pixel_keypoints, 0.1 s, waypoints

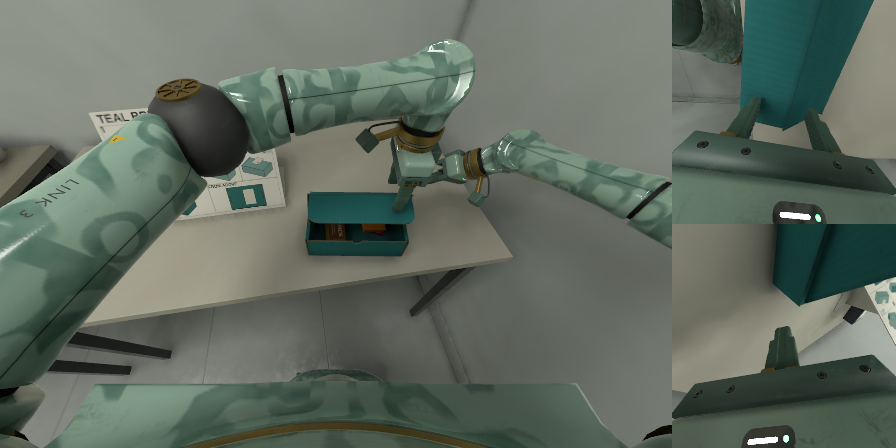R 237 -117 619, -61 14 78, -79 1 -62, 0. L 124 -67 463, -3 55 83, 1 -83 55, 63. Base. Head 0 54. Camera 550, 0 -58 -81

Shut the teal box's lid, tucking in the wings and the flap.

R617408547575433530572432529 L577376498 B500501500 E503498
